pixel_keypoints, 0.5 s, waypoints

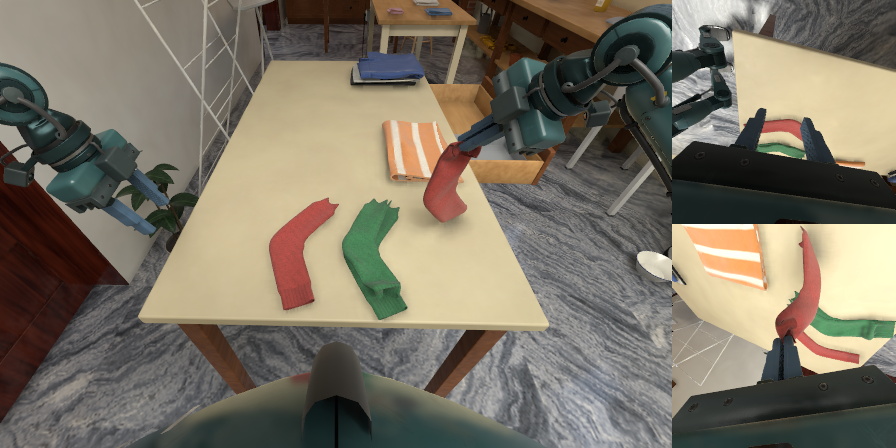R 213 -133 477, -40 20 89, 12 98 -16, 3. L -296 -18 480, 32 59 74, 1 -79 62, 49. Base. Head 0 46. Camera 638, 0 -70 -72

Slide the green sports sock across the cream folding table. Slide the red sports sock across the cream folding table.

R674262570606315555608329561 L246398500 B500500500 E501500
